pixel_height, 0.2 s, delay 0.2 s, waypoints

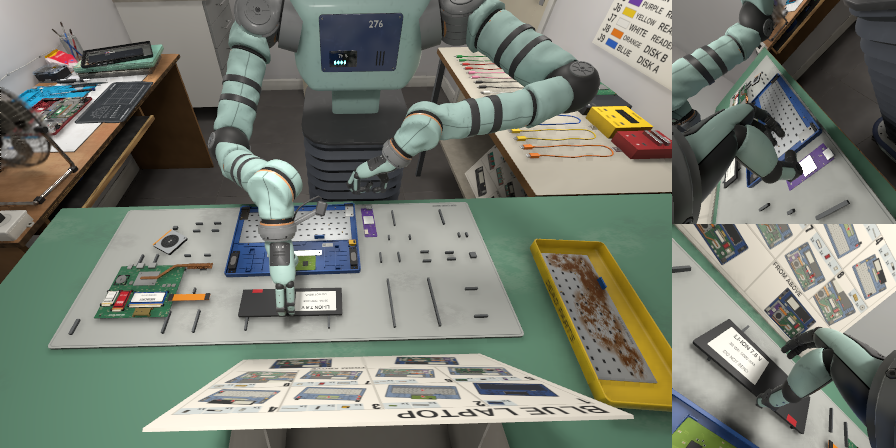R -94 527 315, 0 100 1, 2 1 -100, 66, tips 13 0 105, 18 79 105, 3 79 105. L 66 502 559, 0 100 0, 99 0 11, 13, tips 14 -21 91, 15 -57 92, 5 -37 62. Base. Camera 581, -1 73 68, 100 1 0

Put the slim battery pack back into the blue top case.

R289292050500500500499t500500500i500499500m500500500 L366193079500500500499t500500500i500501500m500500499 B501500501
